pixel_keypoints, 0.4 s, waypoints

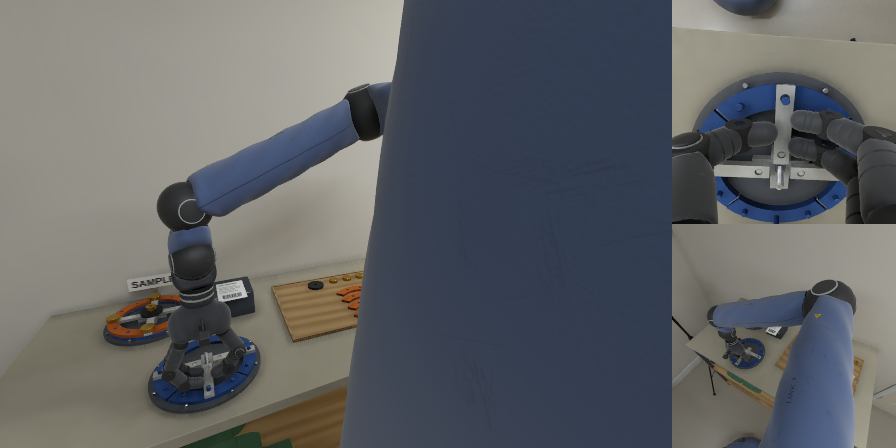R -263 317 618, -1 97 26, -91 10 -41, 11, tips 0 -18 159, 15 15 160, -15 15 160. Base. Camera 491, -1 -97 -26

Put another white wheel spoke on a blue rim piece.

R365652501382724503362733498t500497500i500504500m500504500 B500500500
